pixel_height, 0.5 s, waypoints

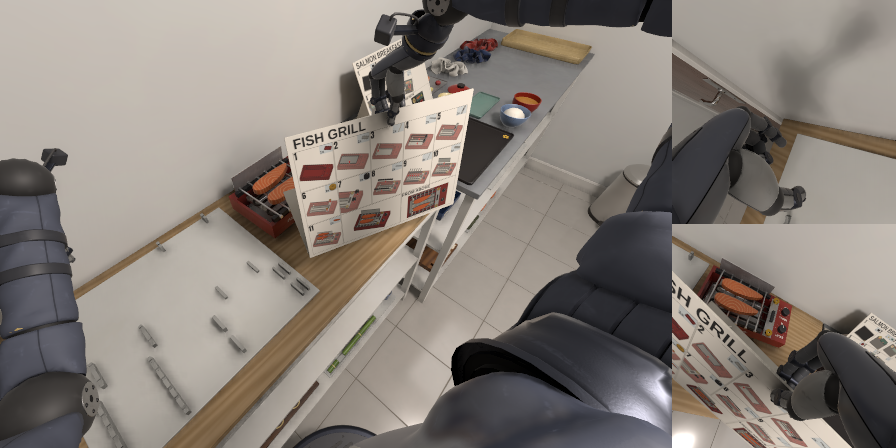R 102 321 544, 11 98 -14, -58 18 80, 0, tips 15 39 125, 21 53 125, 4 50 126, -13 47 121, -27 50 109. L -553 487 322, 0 100 0, 99 0 11, 33, tips 15 -13 125, 15 -81 126, 7 -43 74, -10 -41 66, -21 -39 60. Base. Head -30 50. Camera 705, 0 77 64, 100 0 0

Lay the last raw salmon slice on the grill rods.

R377111373498465498500t500517493i499491496m500494497r500498499l500500500 L048258218500500500501t500500500m500500500r500500500l500500500 B500500500
